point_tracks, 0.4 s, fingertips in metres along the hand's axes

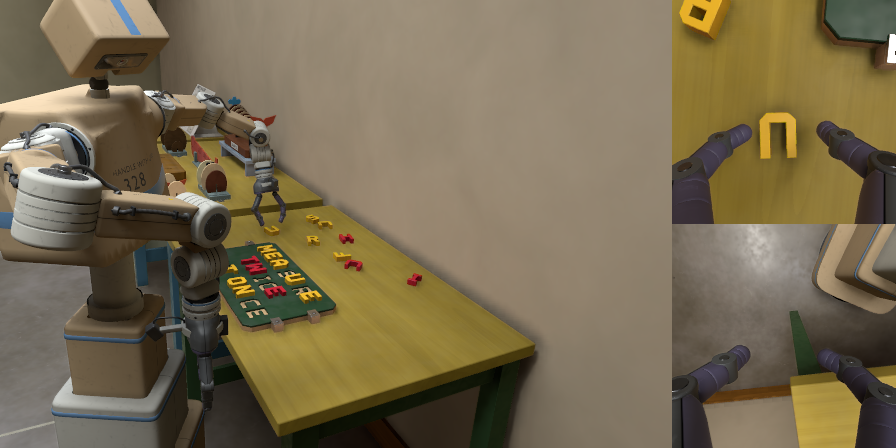R -223 278 917, -5 93 36, -30 -35 88, 59, tips 0 -38 146, 0 37 146. L -225 -13 1872, 15 99 6, -82 16 -56, 57, tips 0 37 146, 0 -36 147. Base. Camera 701, 5 -93 -36
0: (201.6, 325.5, 0.875)
1: (206.3, 401.3, 0.883)
2: (202.2, 372.5, 0.952)
3 thumb: (0.000, -0.038, 0.146)
4 index: (0.000, 0.037, 0.146)
10: (264.8, 185.0, 1.865)
11: (260.5, 220.9, 1.850)
12: (279.9, 217.5, 1.893)
13 thumb: (0.000, 0.037, 0.146)
14 index: (0.000, -0.036, 0.147)
base: (0.000, 0.000, 0.000)

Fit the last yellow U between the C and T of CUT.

0: (201.3, 325.6, 0.874)
1: (206.1, 401.6, 0.882)
2: (201.9, 372.6, 0.952)
4 index: (0.000, 0.038, 0.146)
10: (265.8, 188.1, 1.878)
11: (261.4, 223.8, 1.865)
12: (280.7, 220.3, 1.908)
14 index: (0.000, -0.037, 0.147)
